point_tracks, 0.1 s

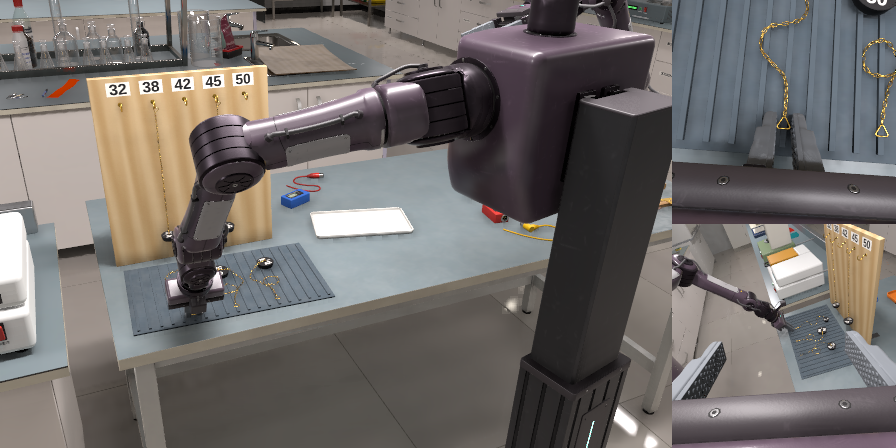R 295 -385 1293, -91 41 -8, -21 -28 93, 110. L -305 184 1347, -21 54 82, 93 -15 33, 13. Base. Camera 1617, 2 -89 -45
0: (530.1, 13.8, 1.303)
1: (492.6, 36.1, 1.232)
2: (465.6, 35.7, 1.354)
10: (193.9, 283.5, 1.248)
11: (200.5, 307.6, 1.352)
12: (184.9, 310.6, 1.341)
base: (0.000, 0.000, 0.000)

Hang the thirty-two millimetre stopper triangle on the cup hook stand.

0: (530.1, 13.8, 1.303)
1: (492.7, 36.1, 1.232)
2: (465.6, 35.7, 1.354)
10: (193.4, 278.9, 1.245)
11: (199.2, 303.6, 1.348)
12: (185.2, 306.2, 1.338)
